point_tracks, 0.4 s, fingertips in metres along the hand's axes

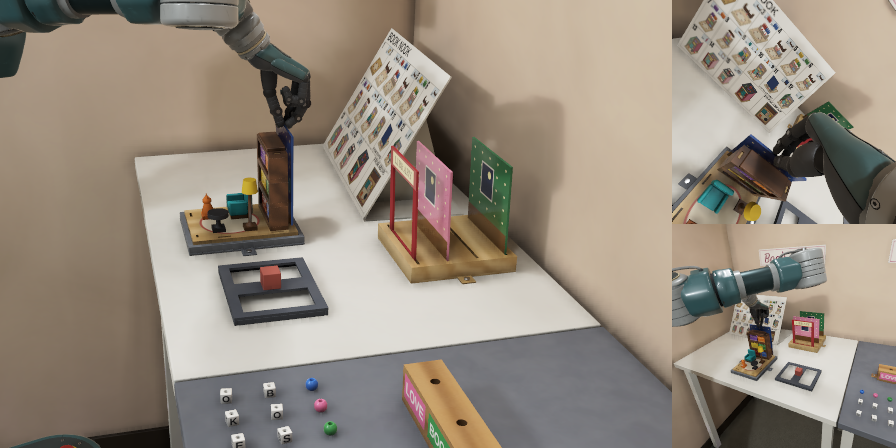R -88 -180 1562, -2 93 37, 94 -11 33, 0, tips 15 40 125, 24 54 126, 6 53 126, -10 40 66, -21 39 59. Base. Camera 1462, 1 -92 -40
0: (283.3, 47.6, 1.517)
1: (277.8, 118.1, 1.559)
2: (289.0, 117.2, 1.565)
3 thumb: (0.015, 0.040, 0.125)
4 index: (0.024, 0.054, 0.126)
5 middle: (0.006, 0.053, 0.126)
6 ring: (-0.010, 0.040, 0.066)
7 little: (-0.021, 0.039, 0.059)
base: (0.000, 0.000, 0.000)

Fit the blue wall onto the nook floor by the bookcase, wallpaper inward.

0: (283.1, 55.0, 1.521)
1: (277.4, 125.1, 1.562)
2: (288.6, 124.2, 1.569)
3 thumb: (0.015, 0.050, 0.122)
4 index: (0.023, 0.049, 0.124)
5 middle: (0.006, 0.049, 0.123)
6 ring: (-0.010, 0.041, 0.063)
7 little: (-0.021, 0.040, 0.057)
